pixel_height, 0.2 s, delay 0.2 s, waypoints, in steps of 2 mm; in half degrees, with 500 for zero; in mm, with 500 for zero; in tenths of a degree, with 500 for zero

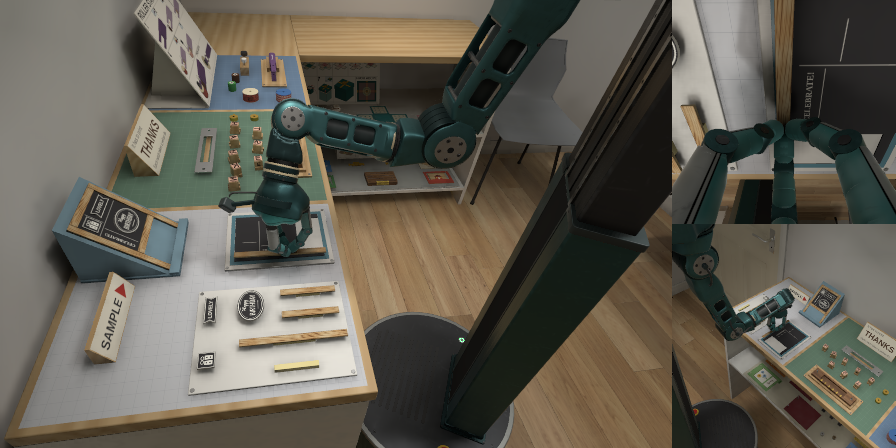R -54 566 539, 10 100 1, 36 -5 93, 2, tips 0 -10 153, 9 5 153, -6 3 152. Base. Camera 1456, 5 68 73, 100 -7 0

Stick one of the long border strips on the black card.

R286245443501500500499t500504498i495497497m502499499 B500500500
